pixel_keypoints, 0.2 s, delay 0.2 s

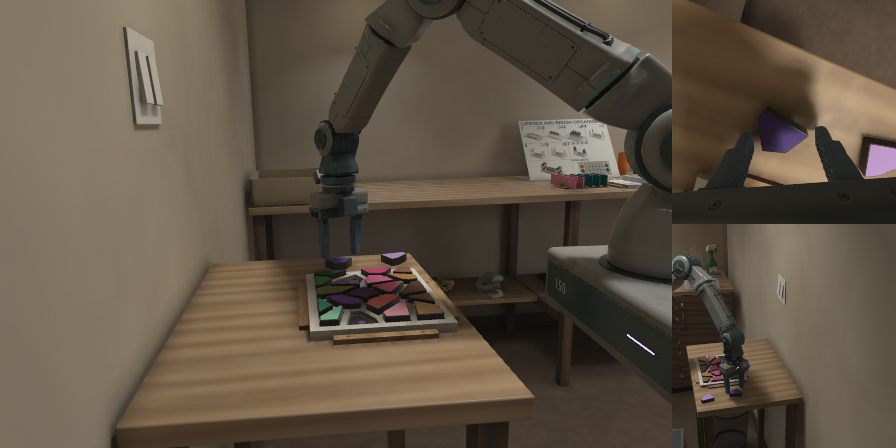R 9 54 1014, 3 98 19, 86 -12 50, 59. Base. Camera 288, -3 -98 -20

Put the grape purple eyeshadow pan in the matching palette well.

R502459502487551502520542502 B500500500
